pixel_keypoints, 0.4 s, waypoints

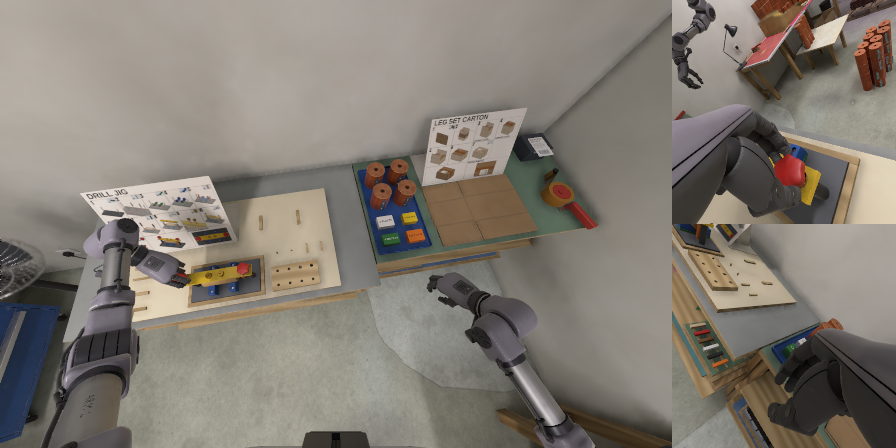R 320 221 712, 0 41 91, -57 -75 34, 22, tips 15 29 124, 22 66 126, 5 65 125, -11 40 66, -27 38 60. L -531 185 762, 1 41 91, -89 -42 19, 33, tips 13 -22 125, 23 -70 126, 5 -69 126, -12 -43 56, -28 -40 50. Base. Head 0 66. Camera 928, 0 -41 -91

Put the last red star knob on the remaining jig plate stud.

R617594501603609503596596499t500501500i500501500m500500500r500500500l500500499 L316570500335576499350585500t501503500i500495500m500496500r500500500l500500500 B500500500
